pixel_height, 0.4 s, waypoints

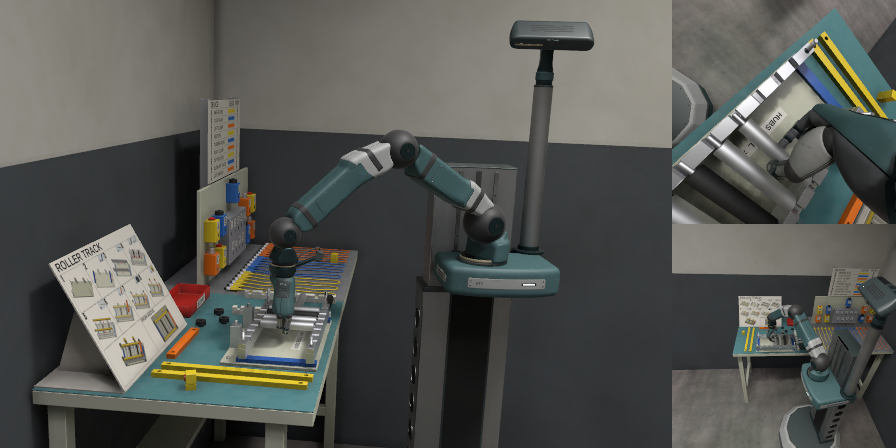R -99 577 1649, 1 81 59, -7 59 -81, 13, tips 15 27 124, 15 66 125, 7 44 67. Base. Camera 628, 1 19 98, 100 -4 0

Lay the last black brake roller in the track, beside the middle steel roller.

R286319060500500500501t500500500i500500501m500500507 B500500500
